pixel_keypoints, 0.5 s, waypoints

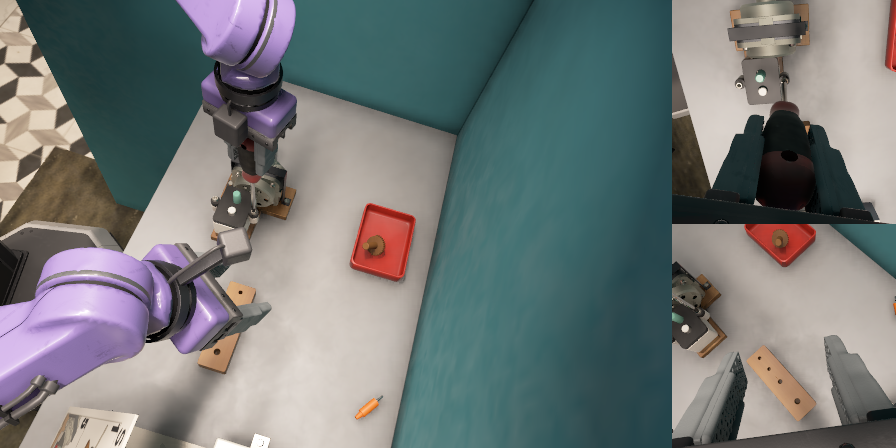R -110 74 581, 34 5 94, 64 71 -27, 60. L -108 -88 662, -13 45 88, 85 51 -14, 32. Camera 788, 13 -45 -88

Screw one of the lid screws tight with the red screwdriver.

R334609500 L414301503421401505409389500
